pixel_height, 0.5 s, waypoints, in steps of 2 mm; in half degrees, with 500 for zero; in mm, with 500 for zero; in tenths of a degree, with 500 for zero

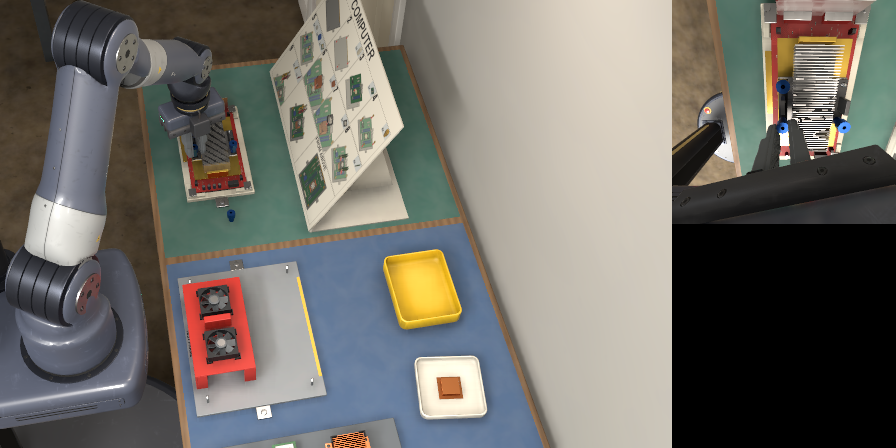R -185 1391 1201, 0 100 0, 87 0 49, 14. Base. Camera 2269, 5 80 60, 100 -6 0

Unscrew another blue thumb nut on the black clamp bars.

R195146439500444500515 B500500500
